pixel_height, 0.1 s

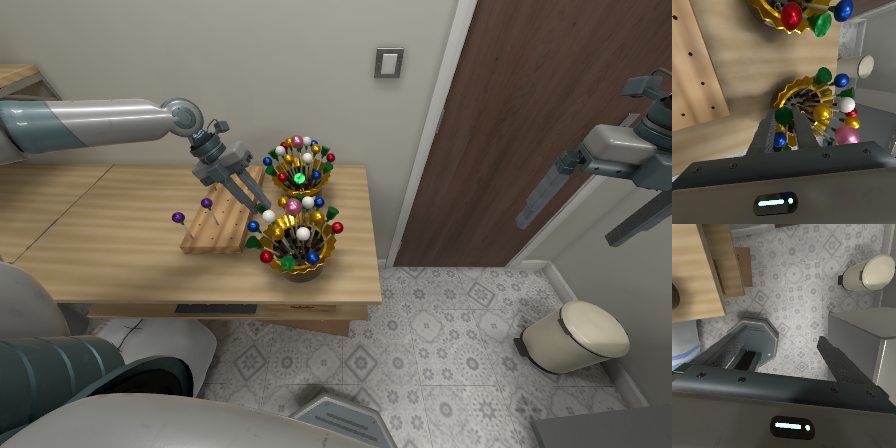R 395 318 274, 0 100 0, 96 0 -28, 128. L -203 463 477, 43 90 -6, 90 -43 4, 30. Base. Camera 645, 0 75 67, 100 0 0

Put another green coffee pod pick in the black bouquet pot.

R567227326500500500500 L262210169500500500499 B500500500
